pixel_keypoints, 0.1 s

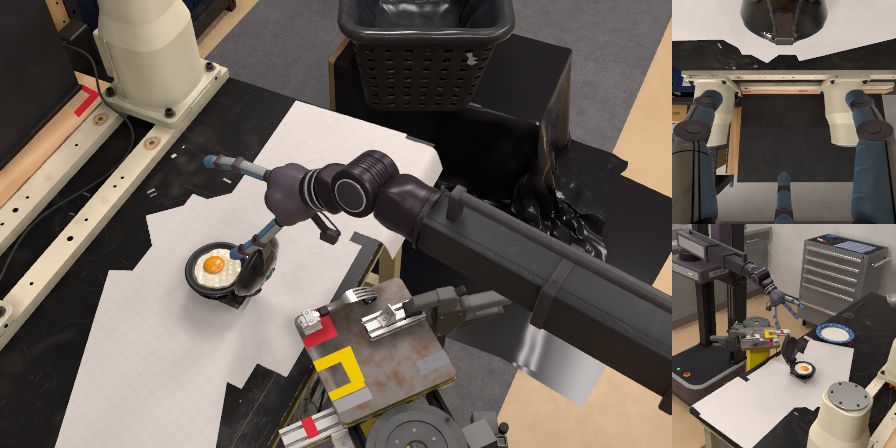R -139 -35 1127, -72 7 69, -65 28 -71, 142, tips 0 -82 147, 71 41 147, -71 41 146. Camera 1176, -3 -60 -80

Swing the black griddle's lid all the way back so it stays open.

R460434479444428481364469480t500500500i500500500m500500500
